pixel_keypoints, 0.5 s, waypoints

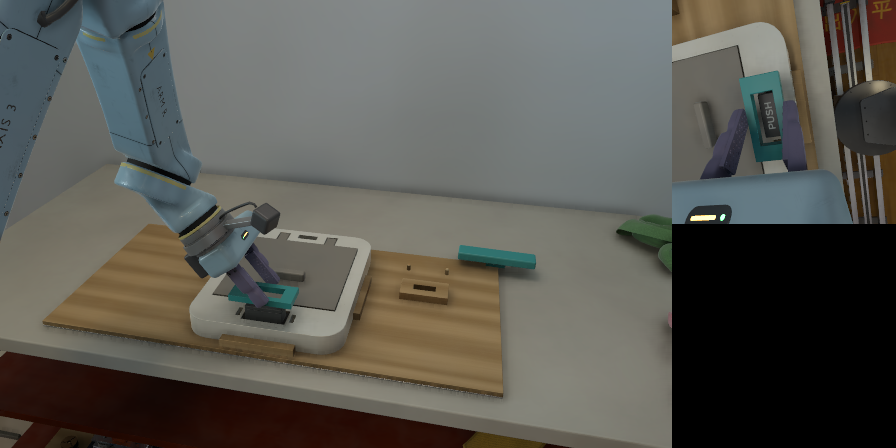R -97 89 742, 58 77 26, -21 45 -87, 36. Base. Camera 507, 1 -89 -46

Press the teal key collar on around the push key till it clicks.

R365504509430597502417629513 B500500500
